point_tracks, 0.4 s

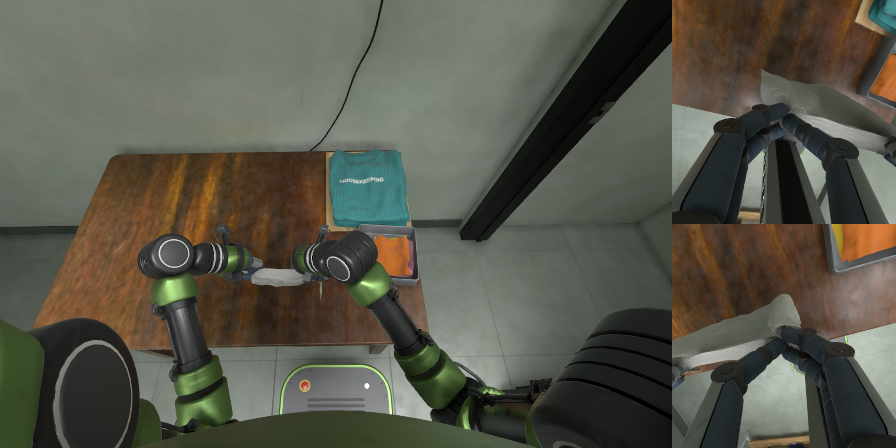R -58 116 751, -7 34 94, 97 24 -1, 0, tips 0 -7 146, 12 6 147, -12 4 147. L -215 116 751, 7 33 94, 97 -23 1, 0, tips 0 7 145, 12 -5 147, -12 -4 147. Base. Head 0 60. Camera 1006, 0 -50 -87
0: (311.1, 259.6, 0.638)
1: (307.4, 269.6, 0.751)
2: (315.4, 271.5, 0.751)
3: (0.000, -0.007, 0.146)
4: (0.012, 0.006, 0.147)
5: (-0.012, 0.004, 0.147)
10: (227.8, 259.5, 0.638)
11: (251.1, 269.3, 0.752)
12: (243.2, 271.2, 0.751)
13: (0.000, 0.007, 0.145)
14: (0.012, -0.005, 0.147)
15: (-0.012, -0.004, 0.147)
base: (0.000, 0.000, 0.000)
head: (-0.001, 1.049)

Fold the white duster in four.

0: (307.1, 258.4, 0.640)
1: (304.3, 268.7, 0.753)
2: (312.2, 270.6, 0.753)
3: (0.000, 0.006, 0.140)
4: (0.012, -0.004, 0.143)
5: (-0.012, -0.005, 0.143)
10: (224.4, 258.6, 0.642)
11: (248.4, 268.5, 0.755)
12: (240.5, 270.5, 0.755)
13: (0.000, -0.005, 0.140)
14: (0.012, 0.004, 0.143)
15: (-0.012, 0.006, 0.142)
base: (-0.007, -0.018, 0.000)
head: (0.002, 1.049)
